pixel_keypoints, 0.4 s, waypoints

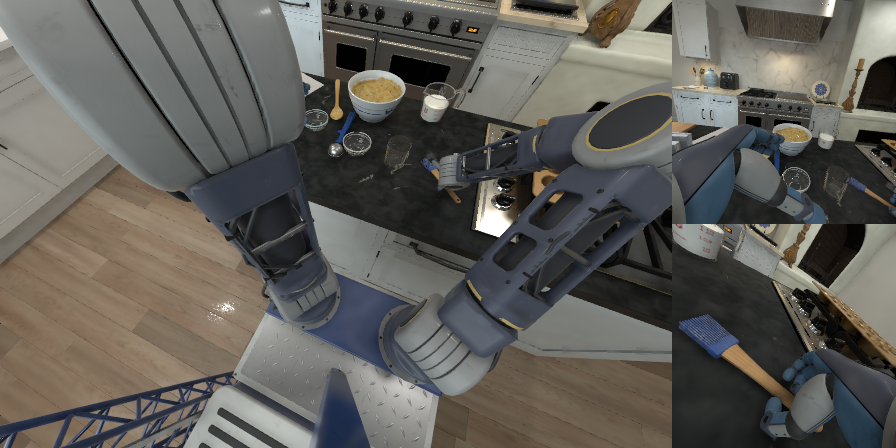R 379 -127 767, -8 26 96, 93 -33 16, 17, tips 14 19 91, 14 61 92, 5 36 63, -8 34 56. L -71 -271 503, 84 20 50, 1 92 -39, 81, tips 13 10 103, 18 -89 104, 3 -89 105, -11 -90 102. Camera 619, 0 -48 -88

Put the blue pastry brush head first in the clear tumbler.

R630420511602449508613442510t500500500i500500500m500500500r500499499 L413276500467344500469296500
